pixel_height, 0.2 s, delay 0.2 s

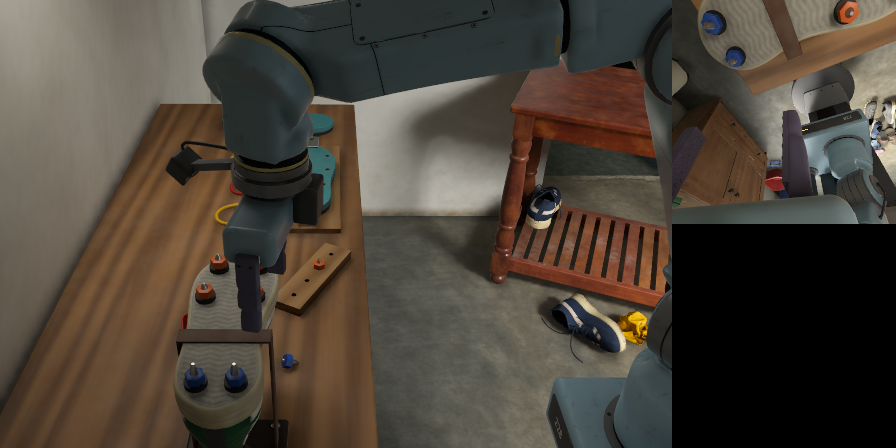R -54 385 512, -1 100 0, 19 0 98, 72. Camera 681, 0 55 83, 100 -1 0

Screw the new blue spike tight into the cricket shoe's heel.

R293255304500500499500
